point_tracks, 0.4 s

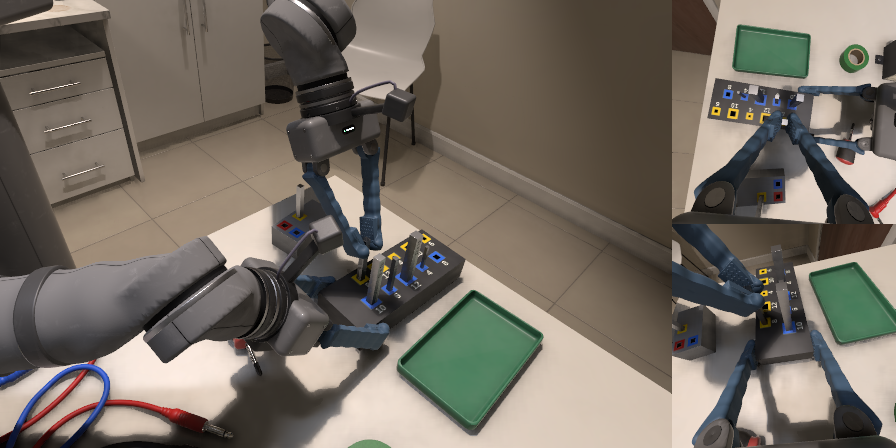R 15 107 562, 52 20 83, 66 52 -54, 80. L 33 24 556, 25 92 31, -74 39 -55, 6. Camera 465, 7 -77 -64
0: (287.1, 305.2, 0.462)
1: (320.7, 286.0, 0.589)
2: (375.6, 336.8, 0.535)
10: (338.1, 146.7, 0.519)
11: (354.6, 247.0, 0.549)
12: (370.0, 238.0, 0.564)

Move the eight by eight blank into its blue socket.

0: (287.3, 305.3, 0.462)
1: (323.2, 288.3, 0.586)
2: (372.9, 334.3, 0.537)
10: (340.3, 121.6, 0.499)
11: (359.3, 226.0, 0.531)
12: (371.4, 219.4, 0.542)
